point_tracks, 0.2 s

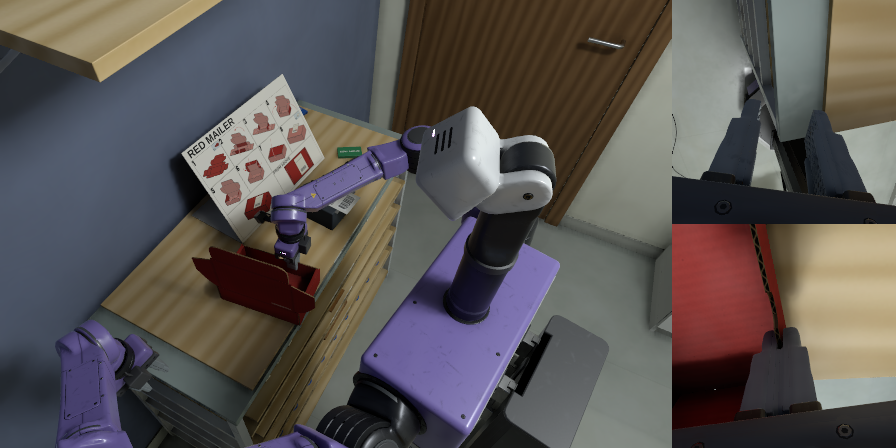R -111 101 1208, -3 63 77, 34 -72 60, 2. L -360 297 919, 15 47 87, 64 -72 28, 36. Base. Camera 1927, 2 -64 -77
0: (289.9, 233.5, 1.115)
1: (290.4, 265.5, 1.202)
2: (293.9, 258.8, 1.215)
10: (117.8, 361.1, 0.815)
11: (162.2, 362.6, 0.927)
12: (140.9, 385.6, 0.912)
base: (0.000, 0.000, 0.000)

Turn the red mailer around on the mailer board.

0: (298.6, 235.3, 1.113)
1: (298.0, 266.3, 1.201)
2: (303.4, 261.5, 1.210)
